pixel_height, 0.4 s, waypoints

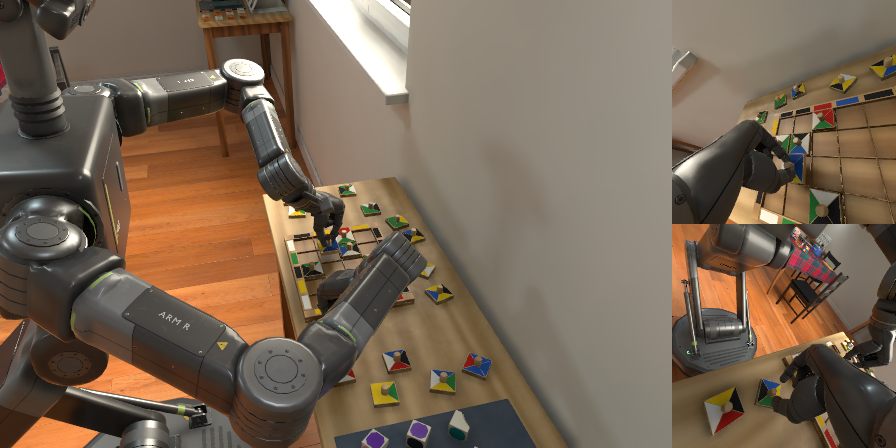R -3 729 697, 0 100 0, -77 0 64, 11, tips 14 28 125, 15 66 126, 6 44 74, -9 40 65, -22 39 60. L -24 723 948, 0 100 0, -71 0 -71, 1, tips 15 -35 125, 16 -57 126, 7 -44 64, -10 -42 58, -21 -41 52. Base. Camera 781, -1 58 81, 100 1 0

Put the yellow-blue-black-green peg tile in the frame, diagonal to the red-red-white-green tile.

R337327044500500500501t500500500i500499500m500500500r500500500l500500500 L328240052500501500499t501490497i502510497m500500501r500500500l500500500 B500500500
